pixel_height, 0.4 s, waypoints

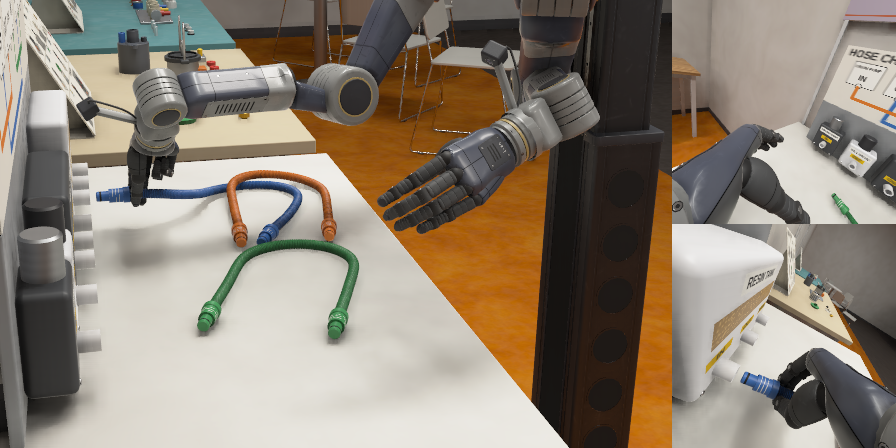R -317 550 1637, -17 98 7, -14 -9 99, 0, tips 17 37 122, 23 54 125, 7 51 127, -11 43 56, -22 42 51. L 77 403 1211, -82 56 14, 25 13 96, 96, tips 15 12 123, 21 -106 124, 4 -106 125, -13 -107 122, -28 -104 102. Base. Camera 609, 0 34 94, 100 0 0

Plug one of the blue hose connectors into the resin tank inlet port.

R136195061500505502499t503535481i497482491m496476485r500500500l501500500 B500500500
